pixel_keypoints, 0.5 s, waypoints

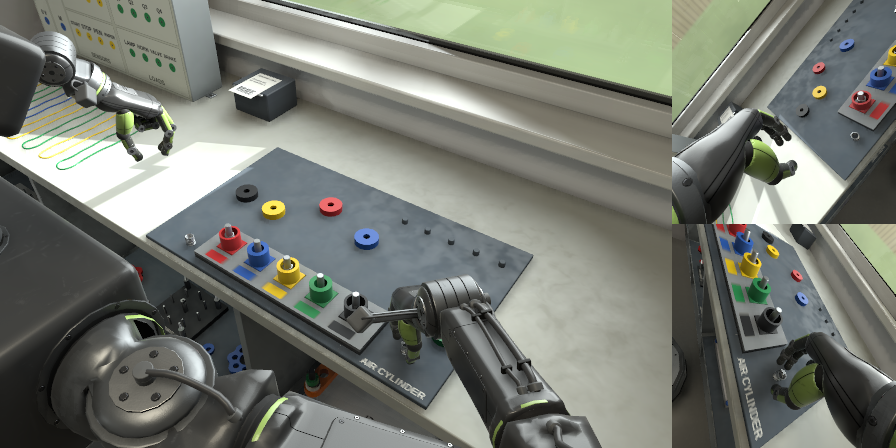R 106 180 835, 2 77 64, -13 -63 77, 30, tips 15 24 124, 24 70 125, 7 70 125, -10 41 66, -21 39 60. L -340 -135 1019, 2 77 64, -84 36 -40, 31, tips 15 -24 124, 24 -70 125, 6 -70 125, -10 -40 66, -21 -39 60. Base. Camera 709, -2 -76 -65

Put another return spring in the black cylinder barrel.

R574594500572691506566662494t500507500i500493500m500491500r500500500l500500500 Lt500500500m500500500r500500500l500500500 B500500500
